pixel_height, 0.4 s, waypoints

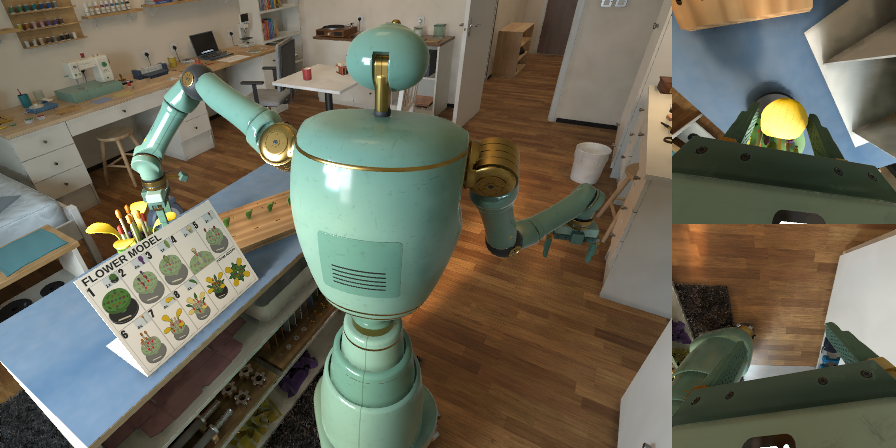R 687 834 974, 1 100 0, 95 -1 -30, 110. L -583 685 1060, -1 100 0, 20 0 -98, 66. Base. Camera 876, -3 57 82, 100 5 0

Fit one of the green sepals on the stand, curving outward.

R565254043499500500500 L166215203500500498499 B500500500
